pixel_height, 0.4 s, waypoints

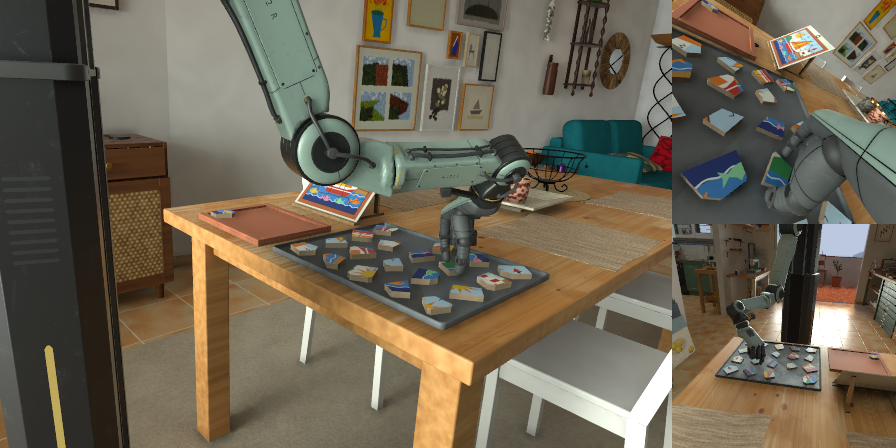R 263 342 972, 0 100 -1, -13 1 99, 35, tips 19 19 149, 20 93 150, 8 53 89, -13 48 80. Base. Camera 371, 1 27 96, 100 -5 0

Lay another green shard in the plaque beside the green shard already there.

R452261026500500500493t500506500i500494500m500500500r500500500 B500500500
